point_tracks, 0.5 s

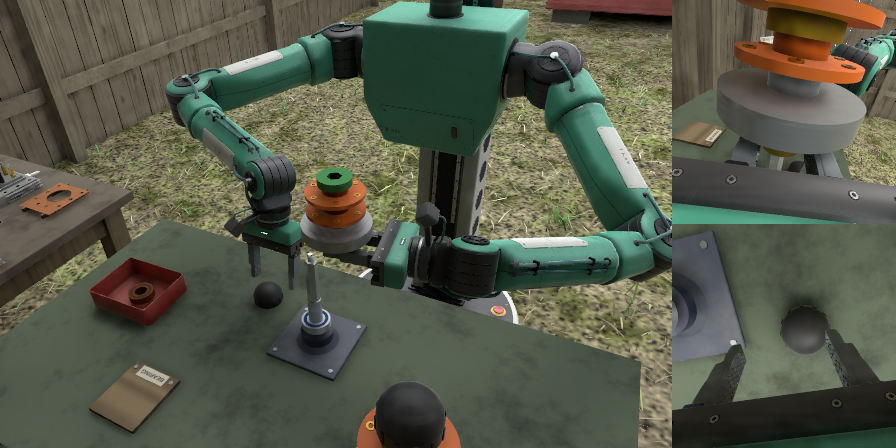R -121 102 995, -2 89 45, -88 -23 42, 78. L -1 29 793, -94 -16 30, 34 -54 77, 35. Base. Camera 715, -4 -82 -57
0: (271.3, 220.5, 0.941)
1: (294.4, 282.2, 0.974)
2: (253.3, 268.3, 1.016)
10: (410.1, 255.0, 0.757)
11: (340.3, 231.6, 0.814)
12: (328.5, 251.6, 0.772)
base: (0.000, 0.000, 0.000)

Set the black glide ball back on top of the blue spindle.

0: (254.4, 225.8, 0.942)
1: (283.0, 282.5, 0.988)
2: (243.7, 268.1, 1.031)
10: (378.4, 248.3, 0.772)
11: (307.9, 231.6, 0.815)
12: (303.2, 238.7, 0.799)
